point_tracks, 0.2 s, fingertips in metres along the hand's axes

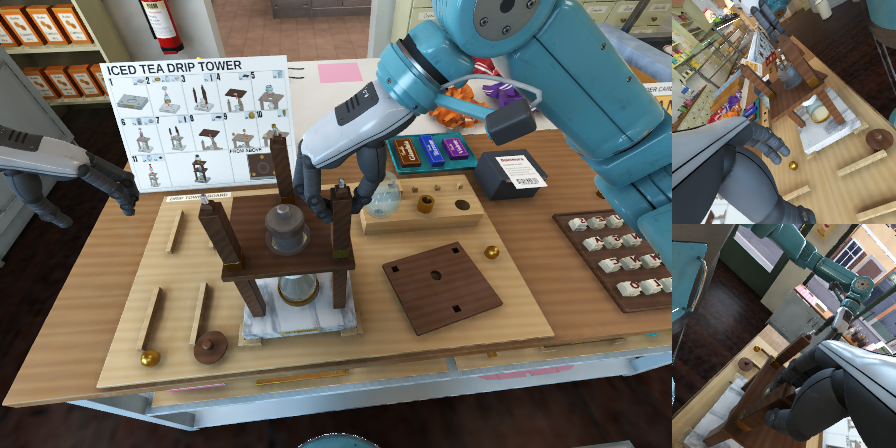R 4 -21 345, -1 64 77, -100 6 -6, 16, tips 14 30 124, 24 61 126, 6 62 125. L -340 -17 420, 0 63 78, -93 28 -22, 66, tips 15 -6 124, 24 -87 125, 6 -87 125. Base. Camera 1318, 0 -63 -78
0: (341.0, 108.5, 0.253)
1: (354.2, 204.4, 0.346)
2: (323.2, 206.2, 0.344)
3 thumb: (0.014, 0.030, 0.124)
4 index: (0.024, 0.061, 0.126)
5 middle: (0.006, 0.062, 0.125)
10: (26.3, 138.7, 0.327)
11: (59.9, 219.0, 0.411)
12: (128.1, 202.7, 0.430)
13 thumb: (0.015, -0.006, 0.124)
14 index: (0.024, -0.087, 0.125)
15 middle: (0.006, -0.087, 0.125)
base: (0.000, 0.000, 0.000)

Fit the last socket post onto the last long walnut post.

0: (340.8, 114.4, 0.257)
1: (347.9, 207.9, 0.350)
2: (329.5, 209.0, 0.349)
3 thumb: (0.017, 0.056, 0.115)
4 index: (0.022, 0.047, 0.121)
5 middle: (0.005, 0.051, 0.120)
10: (26.4, 138.7, 0.327)
11: (60.0, 219.0, 0.411)
12: (128.1, 202.7, 0.430)
13 thumb: (0.015, -0.005, 0.124)
